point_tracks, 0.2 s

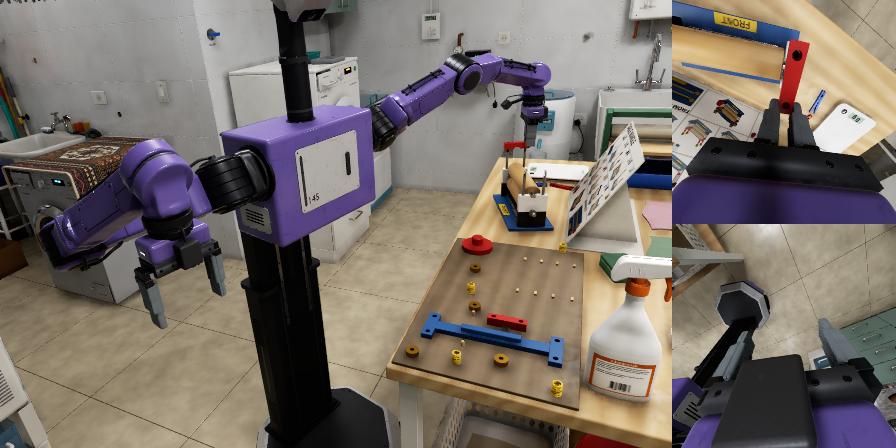R -226 121 725, 8 91 42, -68 36 -64, 94. L 646 -275 1563, 9 91 42, 13 -42 90, 17. Base. Camera 661, -9 -91 -42
0: (171.0, 231.4, 0.675)
1: (219.6, 284.7, 0.762)
2: (154.8, 319.0, 0.688)
10: (531.5, 104.5, 1.513)
11: (527.1, 139.4, 1.580)
12: (529.8, 142.3, 1.546)
base: (0.000, 0.000, 0.000)

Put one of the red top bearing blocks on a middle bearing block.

0: (171.0, 231.3, 0.675)
1: (219.6, 284.6, 0.762)
2: (154.8, 318.9, 0.689)
10: (531.2, 108.0, 1.518)
11: (527.2, 142.9, 1.581)
12: (529.3, 145.2, 1.555)
